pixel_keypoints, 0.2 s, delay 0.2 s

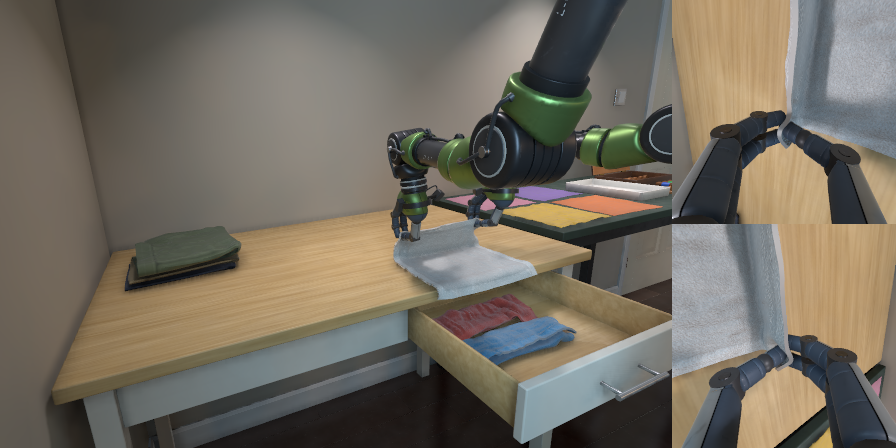R 390 -5 1046, -28 70 65, -34 -71 61, 0, tips 0 -5 142, 12 6 144, -12 7 145. L 172 28 956, -6 67 74, 35 71 -61, 0, tips 0 5 141, 12 -7 144, -12 -7 144. Base. Camera 1184, -5 -96 -26

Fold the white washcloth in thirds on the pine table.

R675458462649508471645499470t500518489i500486493m500484492 L587478457576529468572519467t500483491i500514493m500514493 B500500500
